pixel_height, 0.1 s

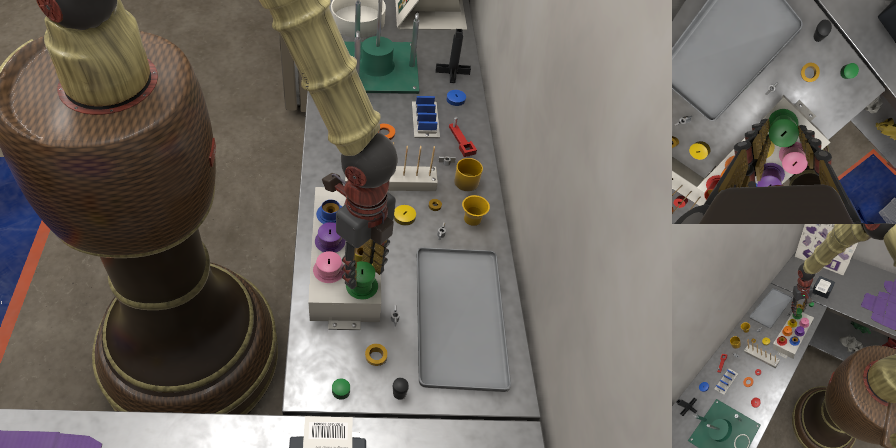R 43 973 675, -1 100 0, -71 -1 -71, 45. Camera 1093, 0 78 62, 100 0 0

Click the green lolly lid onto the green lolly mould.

R361269119500500500492
